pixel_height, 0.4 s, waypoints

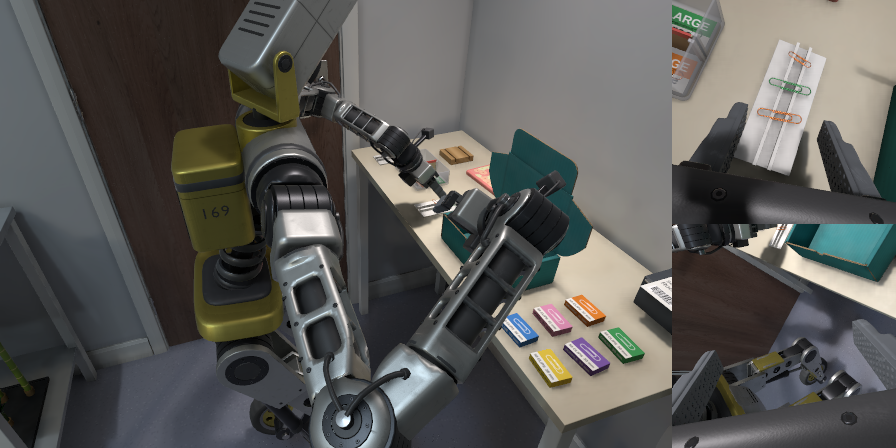R 193 435 589, -5 61 79, 79 51 -34, 110. L 233 650 1071, 55 79 27, 44 0 -90, 60. Base. Camera 720, -2 58 82, 100 4 0

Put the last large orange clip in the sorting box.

R470228286 L437200022501500501500 B500500500
